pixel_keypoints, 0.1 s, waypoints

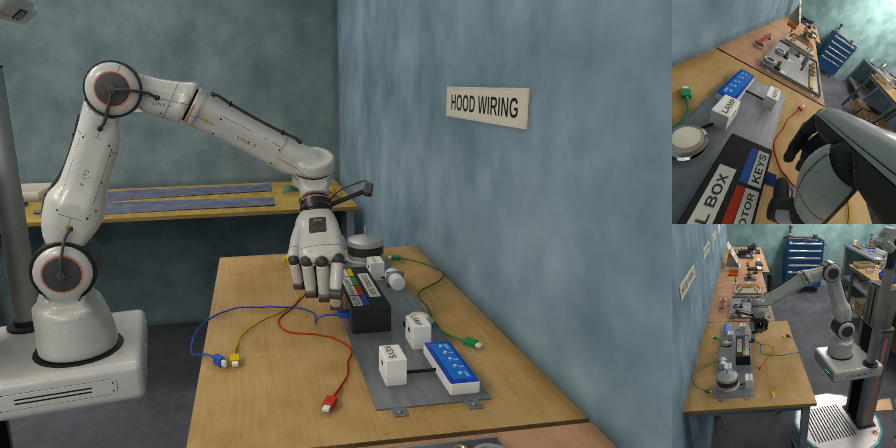R 2 162 1130, 12 96 25, -1 25 -97, 15, tips 24 41 154, 24 93 157, 9 62 105, -14 57 94, -30 55 85. Base. Camera 483, -2 -97 -24

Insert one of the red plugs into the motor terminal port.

R492530481501614477499622482t500500500i499500500m500500500r500500500l501500499 B500500500
